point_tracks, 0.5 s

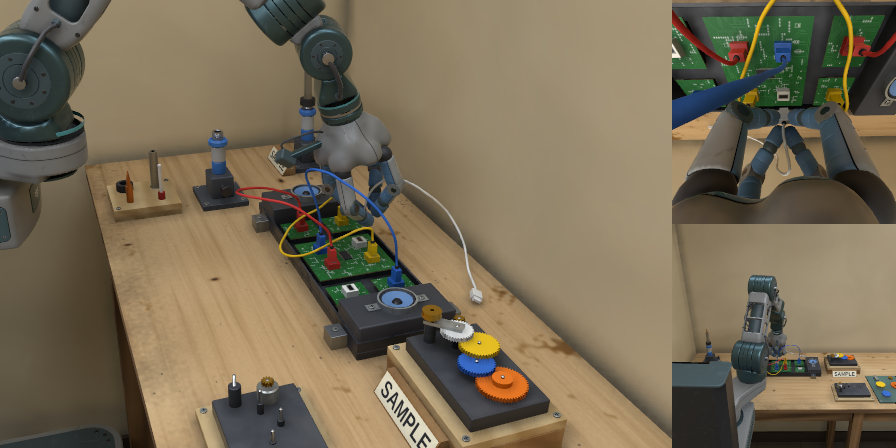R 52 -23 1162, 27 80 54, 38 -60 70, 11, tips 0 -19 156, 20 0 156, 0 10 153, -9 0 153. Base. Camera 1359, 3 -89 -45
0: (349.4, 138.7, 1.096)
1: (366.4, 213.9, 1.151)
2: (373.7, 201.6, 1.172)
3: (0.000, -0.019, 0.156)
4: (0.020, 0.000, 0.156)
5: (0.000, 0.010, 0.153)
6: (-0.009, 0.000, 0.153)
base: (0.000, 0.000, 0.000)

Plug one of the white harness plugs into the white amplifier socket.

0: (349.4, 138.6, 1.096)
1: (367.7, 211.7, 1.155)
2: (372.4, 203.7, 1.169)
3: (0.000, -0.007, 0.150)
4: (-0.001, 0.000, 0.145)
5: (0.000, -0.001, 0.146)
6: (0.003, 0.000, 0.146)
